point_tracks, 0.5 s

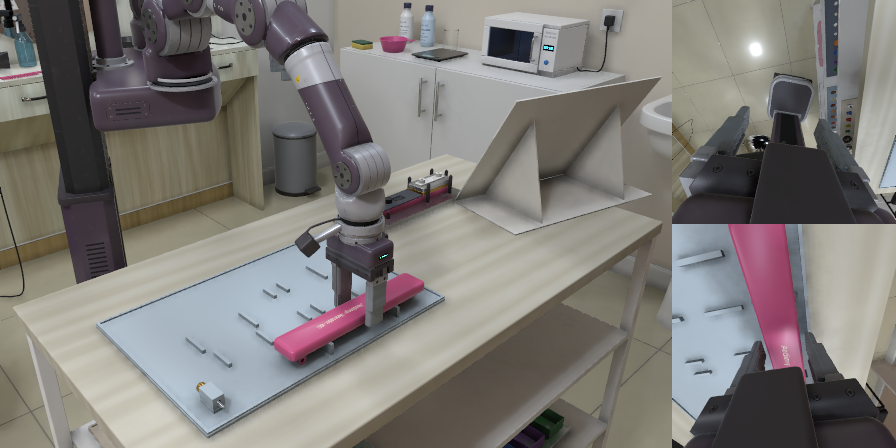R 34 126 965, 0 90 43, 68 32 -66, 58. L -135 -377 1560, 0 90 43, 34 41 -85, 94. Base. Camera 572, 0 -90 -43
0: (358.6, 235.6, 0.912)
1: (339.6, 295.7, 0.990)
2: (375.4, 316.6, 0.939)
10: (278.4, 19.4, 1.508)
11: (286.6, 75.0, 1.511)
12: (274.3, 65.5, 1.608)
base: (0.000, 0.000, 0.000)

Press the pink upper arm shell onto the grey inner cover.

0: (358.2, 235.8, 0.913)
1: (351.3, 302.8, 0.973)
2: (363.4, 309.7, 0.956)
10: (278.3, 19.4, 1.507)
11: (286.5, 75.0, 1.511)
12: (274.3, 65.5, 1.608)
